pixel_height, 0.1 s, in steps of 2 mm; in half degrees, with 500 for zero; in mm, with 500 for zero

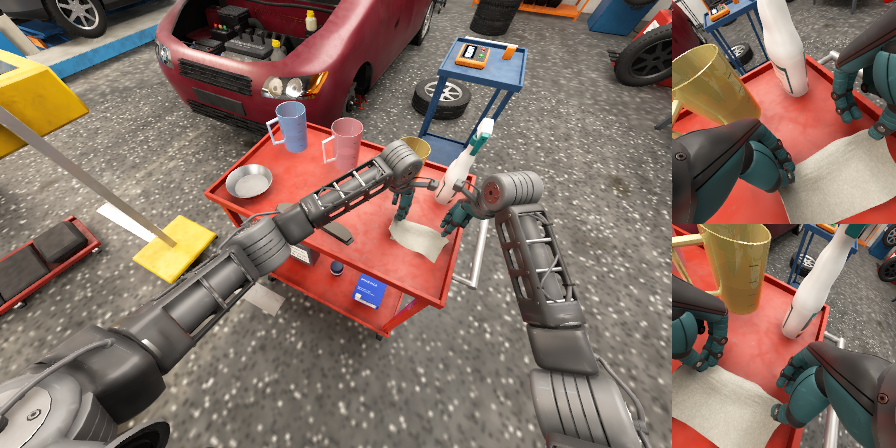R 314 547 331, -30 92 -25, 46 37 81, 24, tips 15 27 124, 23 67 125, 6 66 125, -10 40 66. L 197 563 389, -4 92 -38, -46 -35 -81, 0, tips 17 -40 124, 24 -51 125, 6 -51 125, -10 -41 62. Camera 1445, 0 84 54, 100 0 0

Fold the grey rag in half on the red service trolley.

R446226457504500498499t500500500i500500501m500500500r500500499 L400215441t498498499i499502500m500500500r500500499
